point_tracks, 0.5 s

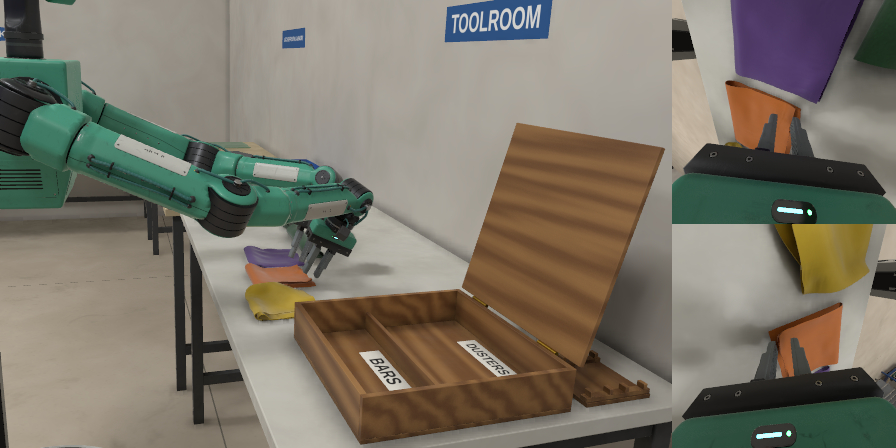R -57 112 1562, -48 84 26, -85 -37 -37, 21. L -99 81 1669, -37 93 -7, 86 37 36, 20. Base. Camera 1378, 4 -97 -24
0: (334.9, 227.7, 1.531)
1: (318.5, 272.0, 1.569)
2: (304.1, 266.2, 1.554)
10: (313.9, 211.6, 1.677)
11: (303.5, 257.1, 1.676)
12: (289.9, 251.7, 1.661)
base: (0.000, 0.000, 0.000)

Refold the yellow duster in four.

0: (327.4, 210.0, 1.513)
1: (321.9, 256.2, 1.561)
2: (305.0, 253.6, 1.546)
10: (306.3, 195.0, 1.660)
11: (306.1, 242.0, 1.668)
12: (290.2, 239.5, 1.654)
